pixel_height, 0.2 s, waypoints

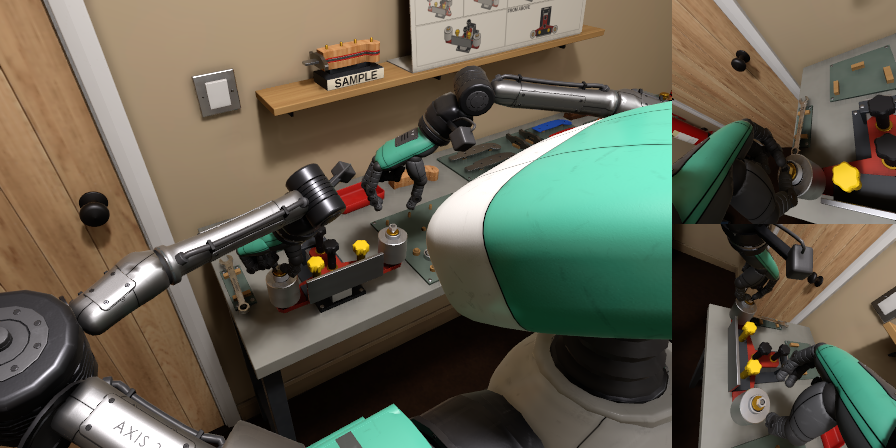R 81 429 603, 0 100 1, -99 0 15, 40, tips 15 19 124, 24 74 125, 6 74 126, -10 40 66, -21 39 59. L -120 490 502, 1 100 1, 86 0 -51, 2, tips 18 -35 106, 19 -58 108, 6 -45 63, -10 -41 57, -22 -41 52. Base. Camera 627, -3 62 79, 100 5 0

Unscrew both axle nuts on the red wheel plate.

R393201198t500500500i500500500r500500500l500500500 L279271136499452500498t501489494i502512493m500500500r499499499l500500500 B500500500
